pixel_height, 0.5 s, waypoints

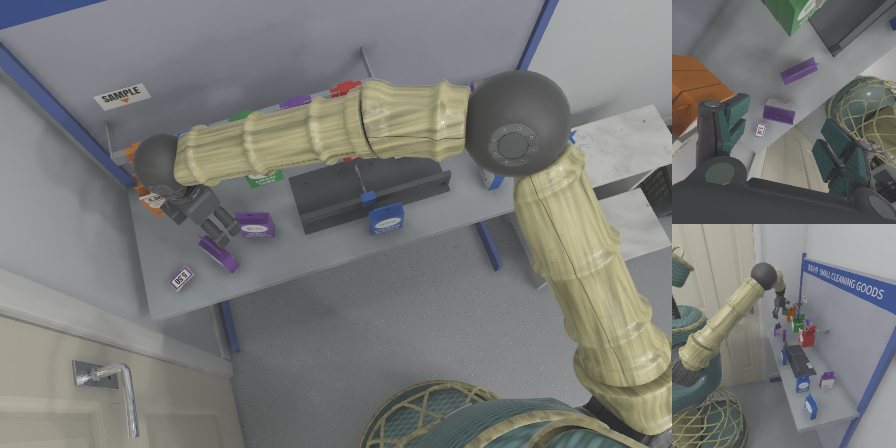R -284 911 346, 1 100 1, 75 0 -66, 90. Camera 1115, -5 94 34, 100 5 0

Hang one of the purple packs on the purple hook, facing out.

R200248135499494501500
